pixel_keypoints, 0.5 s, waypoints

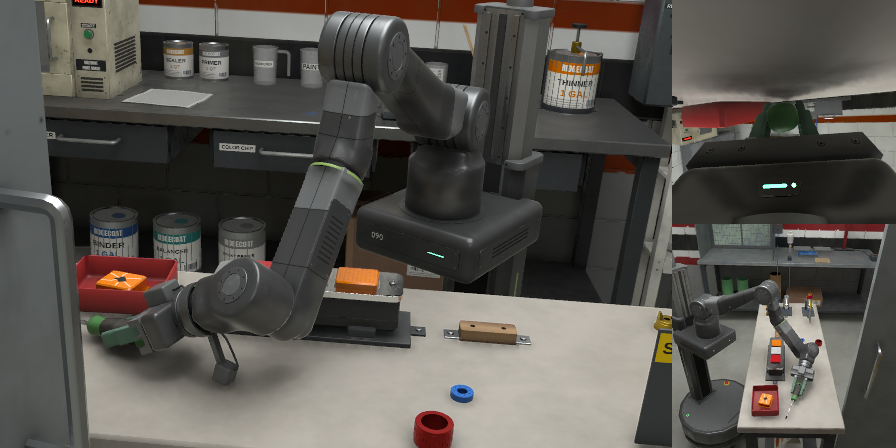R -287 144 1052, -83 26 50, -42 31 -85, 32. Base. Camera 546, 5 -93 -36

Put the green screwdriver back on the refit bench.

R352638502304647512268683492 B500500500
